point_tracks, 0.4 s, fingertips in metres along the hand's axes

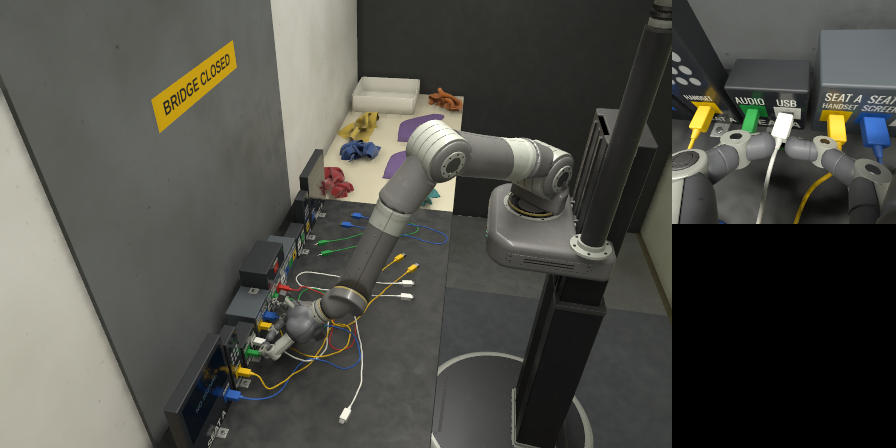R -179 302 1316, -77 49 40, 15 -48 86, 9, tips 0 -21 160, 30 126 155, 0 11 158, -30 126 156. Camera 1047, -3 -82 -58
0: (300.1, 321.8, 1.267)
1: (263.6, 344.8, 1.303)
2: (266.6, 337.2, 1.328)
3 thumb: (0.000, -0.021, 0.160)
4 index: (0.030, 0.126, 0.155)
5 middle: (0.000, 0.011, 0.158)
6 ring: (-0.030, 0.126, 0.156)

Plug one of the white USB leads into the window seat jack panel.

0: (299.3, 321.5, 1.268)
1: (261.7, 346.8, 1.297)
2: (267.0, 333.7, 1.339)
3 thumb: (0.000, -0.026, 0.157)
4 index: (0.030, 0.124, 0.156)
5 middle: (0.000, 0.028, 0.161)
6 ring: (-0.030, 0.124, 0.158)
